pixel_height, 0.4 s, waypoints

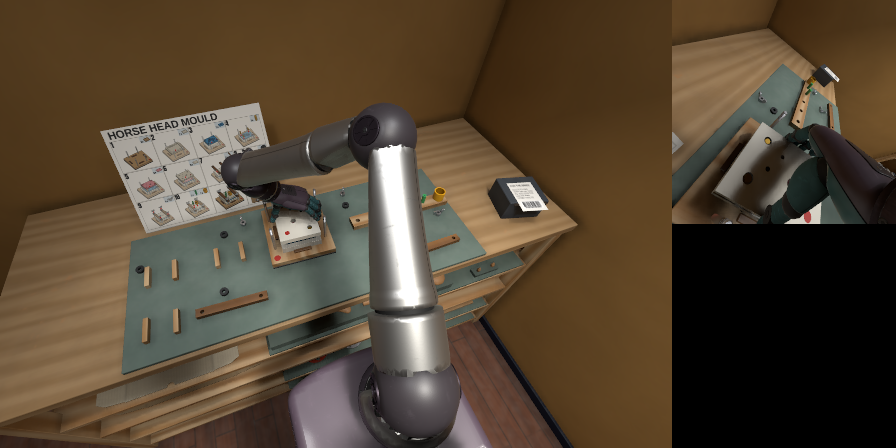R -112 662 557, -3 100 3, 95 2 31, 96, tips 15 -18 121, 21 106 124, 4 103 126, -12 103 122, -28 98 105. Base. Camera 751, 0 78 62, 100 0 0

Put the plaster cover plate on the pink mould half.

R295213089500500500500t503490494i500513493m500514493r500511495l500514492 B500500500
